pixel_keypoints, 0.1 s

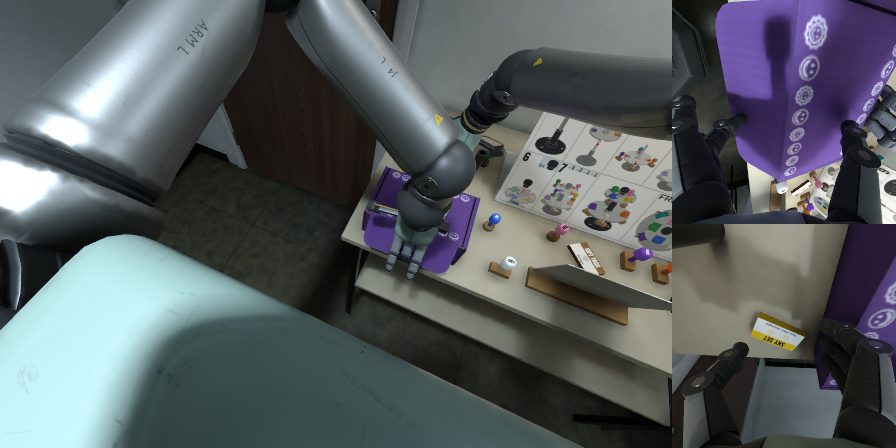R 245 -154 756, -22 35 91, -35 84 -41, 84, tips 0 -52 145, 23 47 147, 0 50 146, -23 50 146. L 173 13 666, 20 19 96, 38 -92 11, 112, tips 0 78 144, 23 -96 134, 0 -51 146, -23 -96 134. Base. Head 25 60. Camera 665, 0 -50 -87

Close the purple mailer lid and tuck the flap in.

R626361500602383500592431500t500500500i500507499m500500500r500499500 L581489502588470500568544504t500500500i500500500m500511501r500500500 B500500500
